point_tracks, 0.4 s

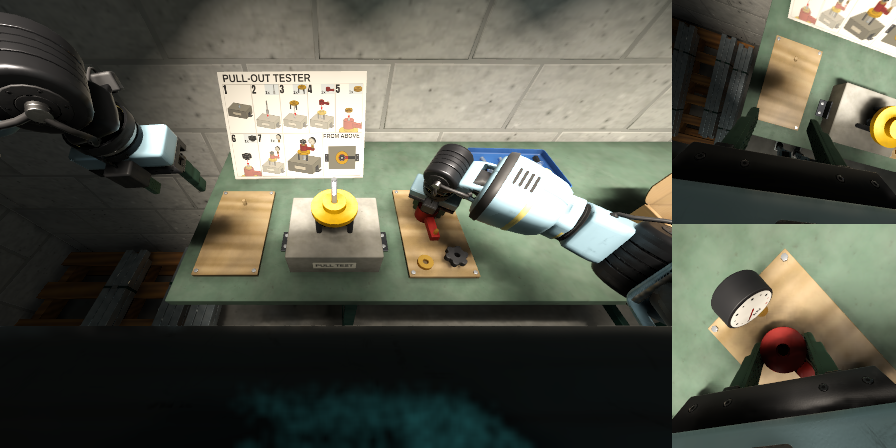R 253 -42 657, 17 31 93, 86 41 -30, 55. L -276 -68 412, -3 30 95, 100 -6 5, 68. Base. Head 0 53. Camera 542, 0 -60 -80
0: (436.6, 188.3, 0.545)
1: (413.7, 202.7, 0.668)
2: (440.2, 213.3, 0.646)
10: (116.8, 139.6, 0.298)
11: (201.5, 182.4, 0.414)
12: (149.4, 185.1, 0.410)
base: (0.000, 0.000, 0.000)
head: (0.000, 0.926)

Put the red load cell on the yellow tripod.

0: (438.1, 185.1, 0.537)
1: (416.5, 201.0, 0.658)
2: (439.5, 210.1, 0.639)
10: (116.8, 139.7, 0.298)
11: (201.5, 182.4, 0.414)
12: (149.4, 185.2, 0.410)
